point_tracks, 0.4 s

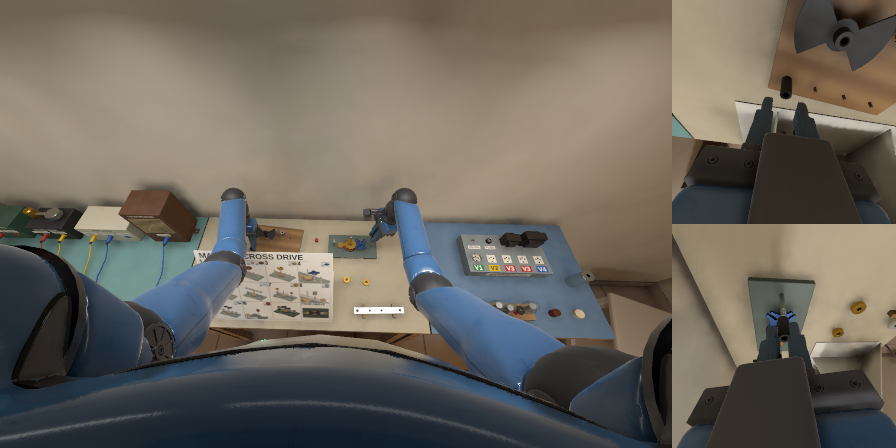R 148 46 947, -30 55 78, 23 84 -50, 15. L -340 84 963, -1 75 66, 100 2 -2, 29. Base. Camera 941, 0 -51 -86
0: (387.9, 217.3, 0.853)
1: (372.0, 231.1, 0.955)
2: (374.8, 238.9, 0.938)
10: (240.6, 221.4, 0.884)
11: (254.4, 244.7, 0.963)
12: (242.0, 244.4, 0.964)
base: (0.000, 0.000, 0.000)

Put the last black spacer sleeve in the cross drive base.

0: (388.5, 218.2, 0.856)
1: (373.1, 233.4, 0.955)
2: (374.8, 238.0, 0.945)
10: (240.5, 221.5, 0.883)
11: (254.4, 244.7, 0.962)
12: (242.0, 244.4, 0.963)
